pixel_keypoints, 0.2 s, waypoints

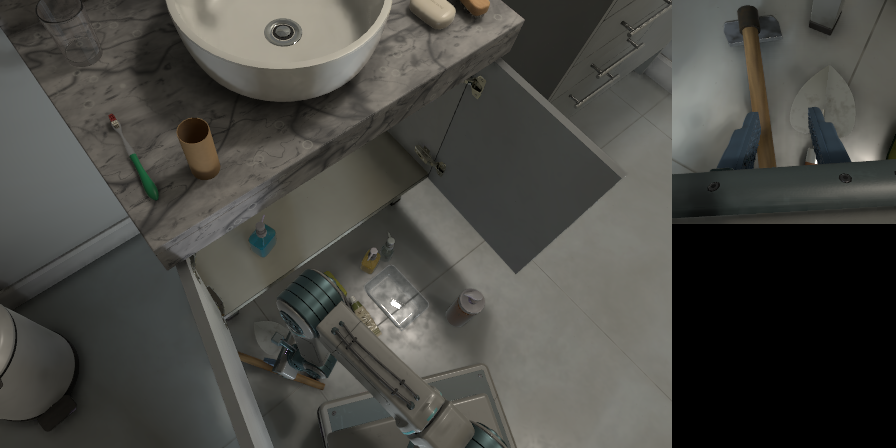R -171 347 1357, -61 12 79, 37 -83 41, 43. Camera 1496, 5 -43 -90

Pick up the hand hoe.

R459701503432713503440680503
